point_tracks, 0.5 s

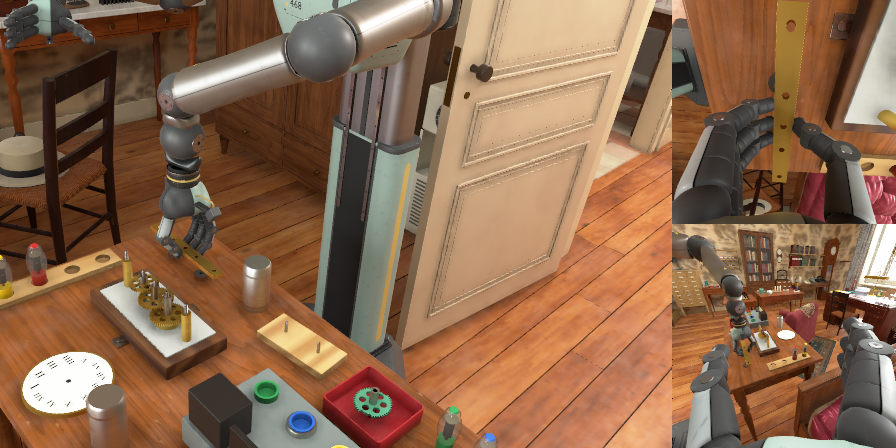R -578 -380 1332, 34 58 -74, -92 3 -39, 126, tips 0 -75 145, 23 74 147, 0 74 147, -23 74 147. L -291 45 1272, -10 84 53, -71 31 -63, 17, tips 0 17 144, 23 -18 146, 0 -17 146, -23 -17 146. Base. Camera 791, 10 -85 -52
0: (47.9, 14.3, 1.421)
1: (87.5, 37.7, 1.361)
2: (8.6, 32.0, 1.303)
3: (0.000, -0.075, 0.145)
4: (0.023, 0.074, 0.147)
5: (0.000, 0.074, 0.147)
6: (-0.023, 0.074, 0.147)
10: (182.9, 192.5, 1.208)
11: (176.0, 249.6, 1.261)
12: (192.2, 243.2, 1.284)
13: (0.000, 0.017, 0.144)
14: (0.023, -0.018, 0.146)
15: (0.000, -0.017, 0.146)
16: (-0.023, -0.017, 0.146)
base: (0.000, 0.000, 0.000)

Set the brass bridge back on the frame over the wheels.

0: (48.1, 14.3, 1.420)
1: (87.7, 37.7, 1.360)
2: (8.8, 32.0, 1.303)
10: (170.5, 197.0, 1.095)
11: (167.3, 257.6, 1.153)
12: (178.1, 253.4, 1.166)
13: (0.000, 0.000, 0.136)
14: (0.023, -0.008, 0.143)
15: (0.000, -0.007, 0.143)
16: (-0.023, -0.006, 0.142)
